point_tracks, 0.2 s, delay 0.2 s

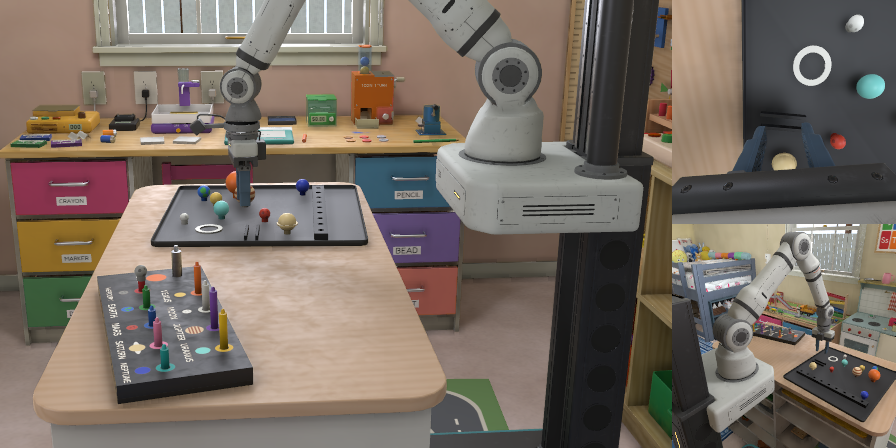R -185 -55 1741, -1 96 30, -21 -29 93, 41. Base. Camera 553, 1 -95 -30
0: (241.2, 136.7, 1.706)
1: (244.3, 199.7, 1.713)
2: (240.9, 191.8, 1.770)
base: (0.000, 0.000, 0.000)

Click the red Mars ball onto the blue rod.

0: (258.9, 137.5, 1.786)
1: (261.9, 197.6, 1.793)
2: (258.1, 190.0, 1.850)
